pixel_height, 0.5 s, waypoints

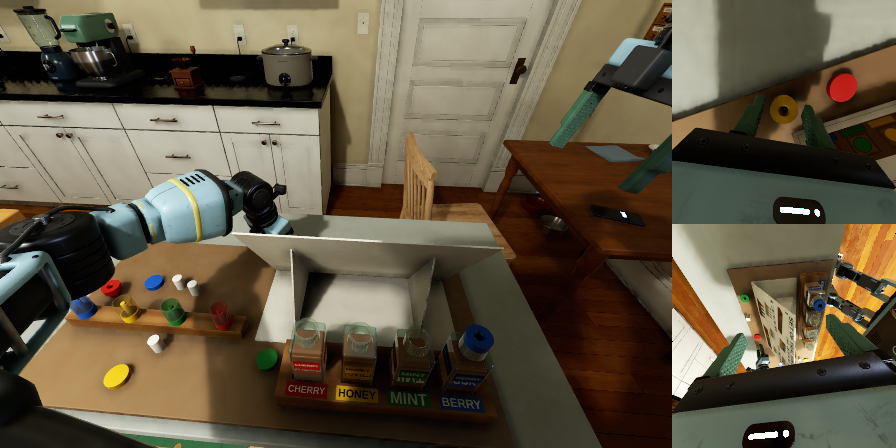R 328 166 330, -25 97 -3, 8 -1 -100, 110. L -148 530 539, 15 97 20, 81 0 -58, 52. Base. Head 15 40. Camera 581, 0 64 77, 100 0 0

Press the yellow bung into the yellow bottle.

R593156415500499500500 L280247047501500500471 B500500500 E499500
